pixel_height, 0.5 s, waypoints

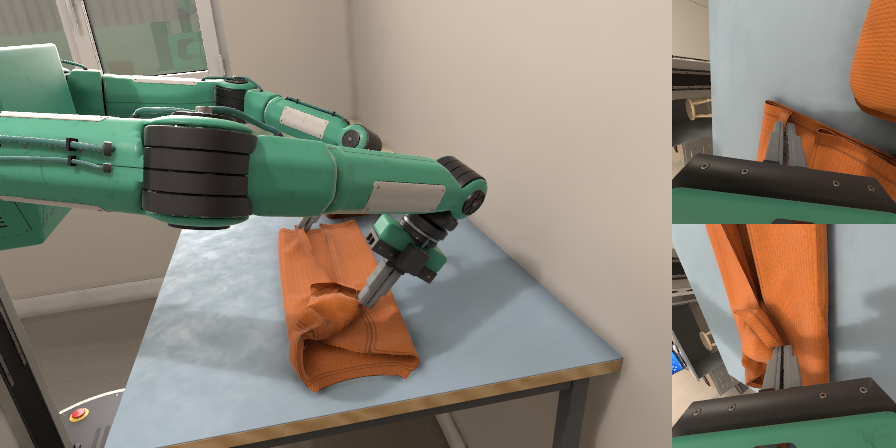R 15 393 615, -63 77 -9, 76 64 11, 2. L -104 399 929, -64 76 -10, 75 65 13, 3. Base. Camera 428, -4 40 92, 100 9 0

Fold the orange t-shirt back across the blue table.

R362297035500500500502 L299224029500500500499
